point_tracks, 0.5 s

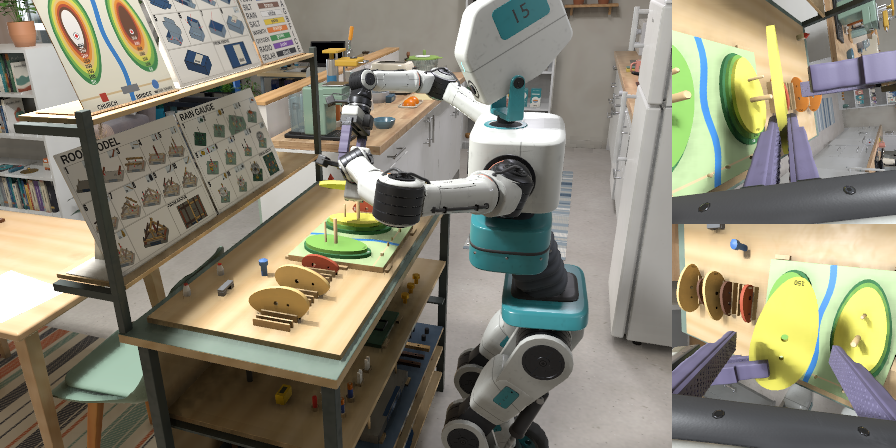R 37 -148 1652, -15 98 -11, 33 15 93, 115. L 64 -104 1607, 8 12 99, 15 -98 10, 9. Base. Camera 1574, -4 -93 -38
0: (354.5, 127.6, 1.665)
1: (340.5, 163.6, 1.589)
2: (355.6, 175.1, 1.715)
10: (356.8, 175.4, 1.488)
11: (359.6, 178.9, 1.608)
12: (358.1, 189.4, 1.605)
base: (0.000, 0.000, 0.000)

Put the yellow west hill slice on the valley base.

0: (356.9, 137.8, 1.656)
1: (340.4, 174.5, 1.584)
2: (360.2, 185.2, 1.704)
10: (356.8, 175.5, 1.488)
11: (359.4, 180.6, 1.607)
12: (358.3, 187.9, 1.605)
